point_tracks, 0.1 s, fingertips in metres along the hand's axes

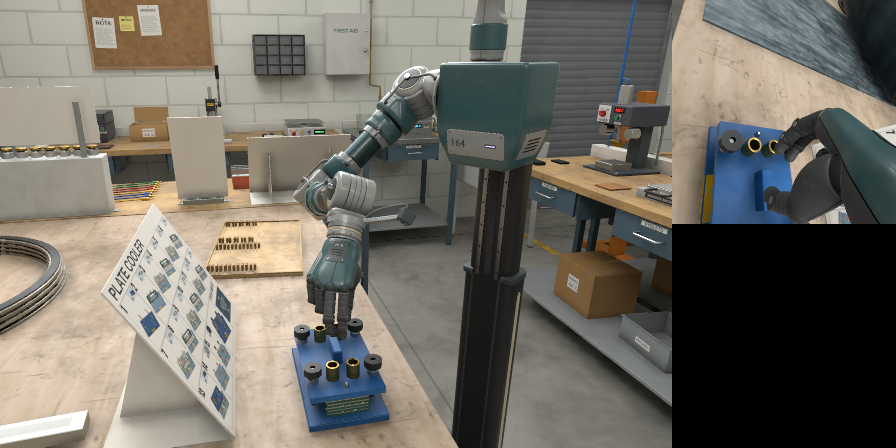R 11 165 802, 0 95 31, -29 29 -91, 36, tips 15 21 124, 24 73 125, 6 72 125, -10 40 66, -21 39 59. Base. Camera 545, 0 -95 -32
0: (342.0, 254.9, 0.765)
1: (346.0, 313.6, 0.828)
2: (336.7, 329.6, 0.777)
3 thumb: (0.015, 0.021, 0.124)
4 index: (0.024, 0.073, 0.125)
5 middle: (0.006, 0.072, 0.125)
6 ring: (-0.010, 0.040, 0.066)
7 little: (-0.021, 0.039, 0.059)
base: (0.000, 0.000, 0.000)

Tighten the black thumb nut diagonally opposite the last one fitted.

0: (365.3, 265.6, 0.741)
1: (367.6, 325.4, 0.803)
2: (359.5, 342.5, 0.752)
4 index: (0.024, 0.072, 0.125)
7 little: (-0.021, 0.040, 0.059)
